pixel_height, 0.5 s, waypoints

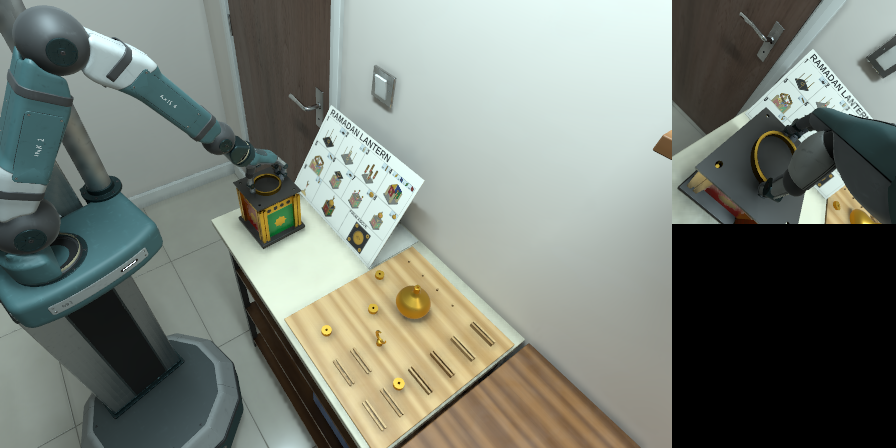R -175 766 862, 1 100 -1, 76 0 65, 75, tips 15 5 125, 24 95 127, 6 94 125. Base. Camera 943, 2 73 68, 100 -3 0

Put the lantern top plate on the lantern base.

R265184170500500500485t501525498i500494501m500482498 B500500500
